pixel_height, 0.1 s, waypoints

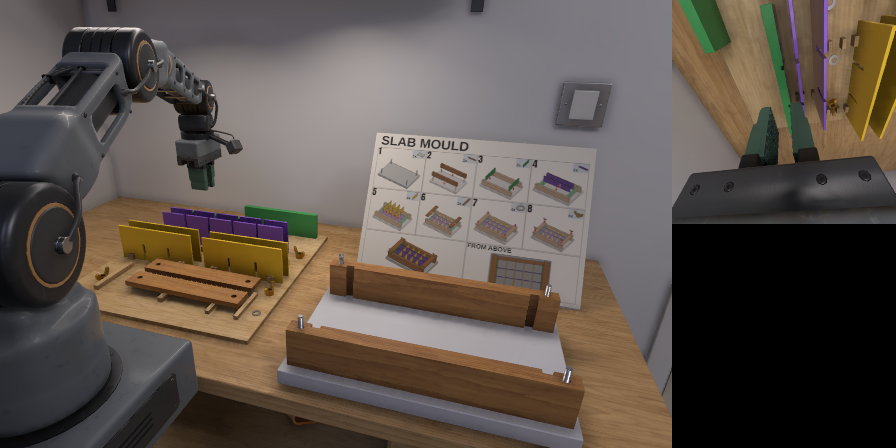R -297 320 980, 0 100 0, -29 0 -96, 17. Base. Camera 463, 0 39 92, 100 -1 0

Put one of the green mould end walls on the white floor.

R203191120500501500500 B500500500
